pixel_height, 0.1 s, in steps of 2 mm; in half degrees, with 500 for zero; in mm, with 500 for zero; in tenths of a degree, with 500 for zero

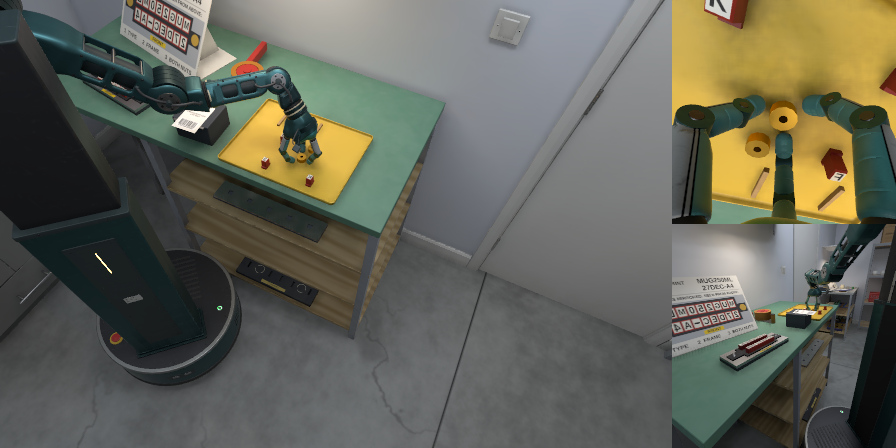R -58 914 865, 0 100 0, -83 0 55, 40, tips 0 -29 152, 25 14 152, -24 14 153. Base. Camera 1836, 4 82 56, 100 -5 0

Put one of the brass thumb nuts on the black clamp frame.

R300156459500500500501t500499500i500500500m500500500
